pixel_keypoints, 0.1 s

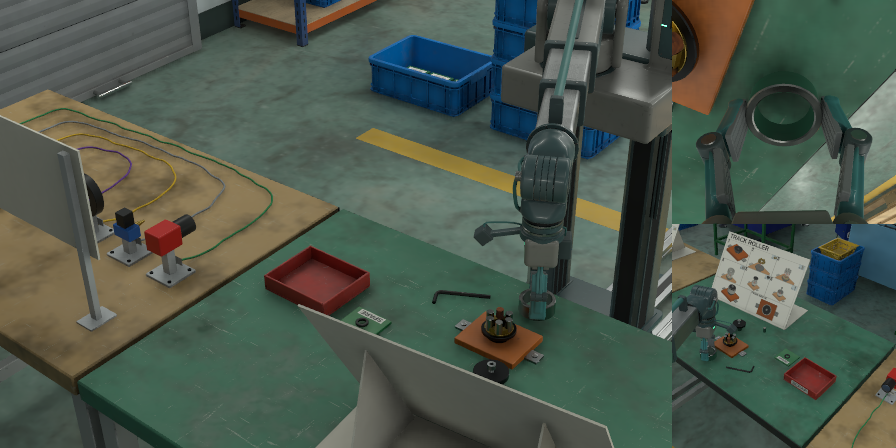R 330 124 1748, 4 85 53, 15 -53 83, 59. Base. Camera 1077, -4 -85 -53

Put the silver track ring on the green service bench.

R703527503699637506699600501 B500500500
